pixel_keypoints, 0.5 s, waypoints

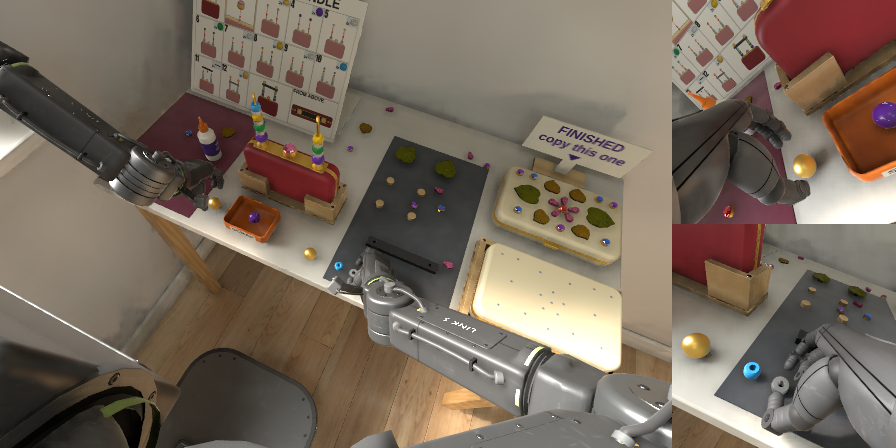R 34 96 680, -42 29 86, 42 -78 47, 16, tips 14 19 91, 14 59 92, 6 36 62, -8 34 56, -18 33 50. L -261 -60 718, -4 51 86, -25 83 -50, 45, tips 13 -11 104, 20 -68 105, 6 -68 105, -8 -34 55, -18 -33 50. Base. Camera 644, 4 -50 -87

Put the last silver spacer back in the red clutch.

R547557520512583521519565514t500504499i502489498m500500499r500500498l500500499 L357398500367476498382436502t500500500i500500500m500500499r500500500l500500500 B500500500
